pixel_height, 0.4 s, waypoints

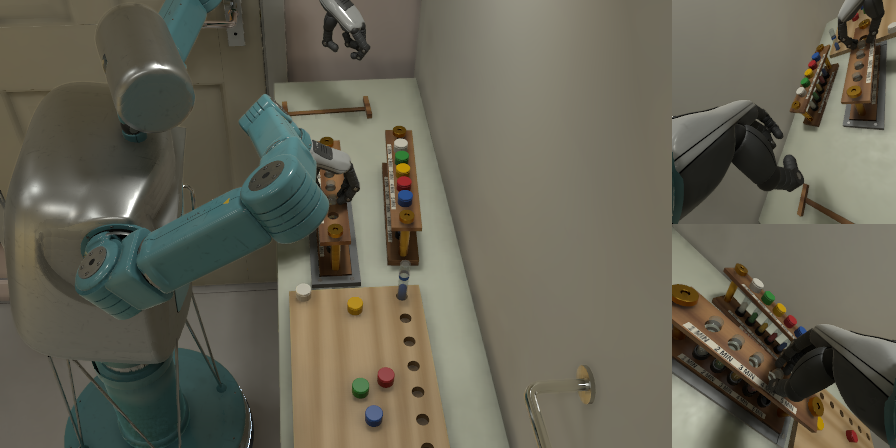R -4 943 995, 4 100 0, 100 -4 8, 18, tips 15 30 124, 22 64 125, 4 63 124. L 23 855 1326, 0 100 0, -81 0 59, 19, tips 17 -23 106, 17 -71 107, 6 -43 75. Base. Camera 1066, 0 72 70, 100 0 0

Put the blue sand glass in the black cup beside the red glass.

R331192130500500500504t500497500i500502500m500504501 L344055211500500500499t501500500i500500500m500500500 B500500500
